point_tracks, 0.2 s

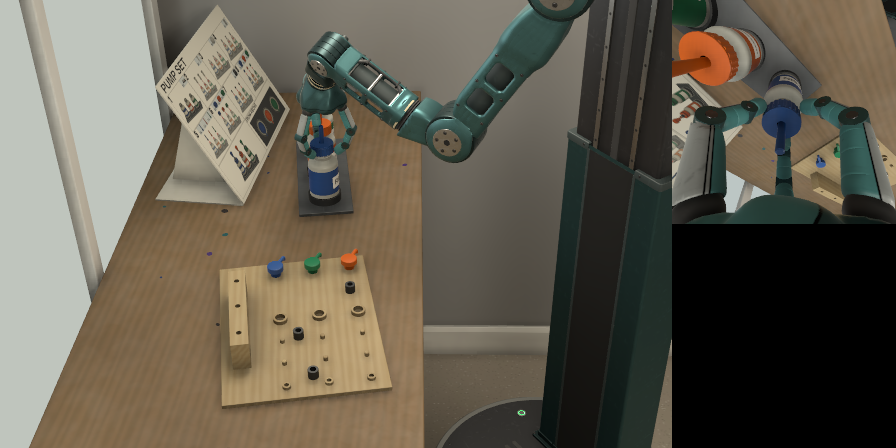R -26 -155 1943, 2 81 59, 27 56 -78, 46, tips 0 -32 152, 26 15 151, -27 16 152. Base. Camera 1094, -5 -83 -56
0: (320.6, 91.0, 1.873)
1: (317.8, 136.7, 1.969)
2: (326.6, 153.2, 1.918)
3: (0.000, -0.032, 0.152)
4: (0.026, 0.015, 0.151)
5: (-0.027, 0.016, 0.152)
base: (0.000, 0.000, 0.000)

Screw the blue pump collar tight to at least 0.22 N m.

0: (321.0, 90.4, 1.876)
1: (310.6, 138.5, 1.965)
2: (332.4, 151.2, 1.924)
4: (0.027, 0.015, 0.151)
5: (-0.026, 0.015, 0.152)
